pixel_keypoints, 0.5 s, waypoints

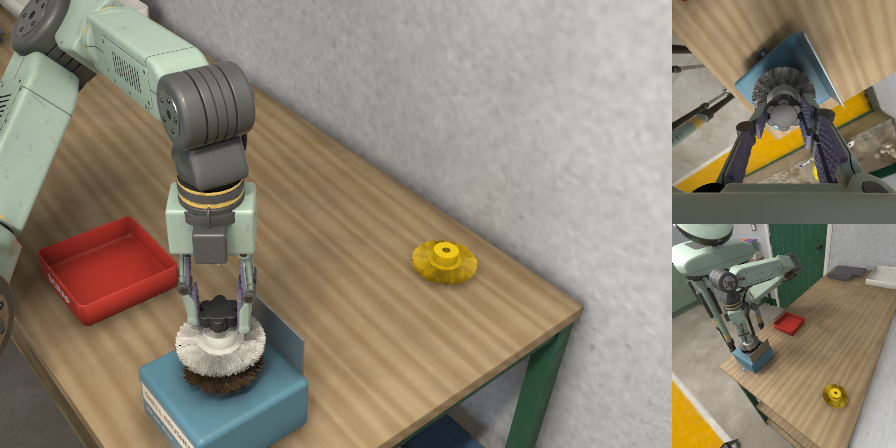R -126 90 845, -4 80 60, 100 0 7, 41. Base. Camera 1610, 4 -80 -60

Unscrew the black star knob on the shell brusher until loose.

R377490500360599524407648476 B499500500
